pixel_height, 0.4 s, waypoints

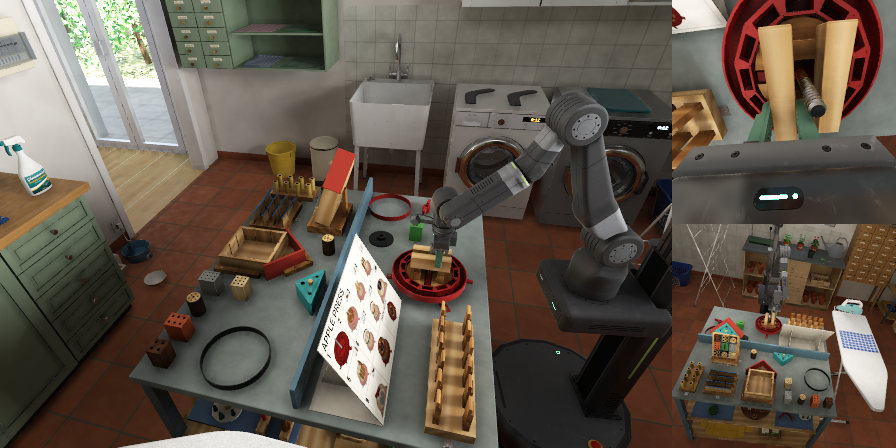R 296 847 940, 0 100 0, 25 0 97, 27. Base. Camera 979, -2 59 81, 100 4 0

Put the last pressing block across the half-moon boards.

R437262120500500501473 B500501500
